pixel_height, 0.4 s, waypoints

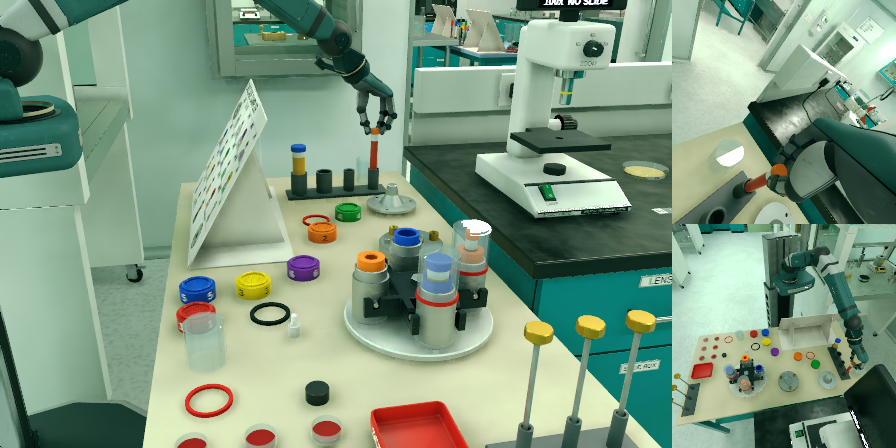R 91 329 1363, 0 100 0, 89 0 47, 14, tips 16 31 124, 22 60 125, 4 61 125. Base. Camera 485, 0 39 92, 100 0 0

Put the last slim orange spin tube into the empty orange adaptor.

R374109210500507499486t500508498i499493498m500495498 B500500500
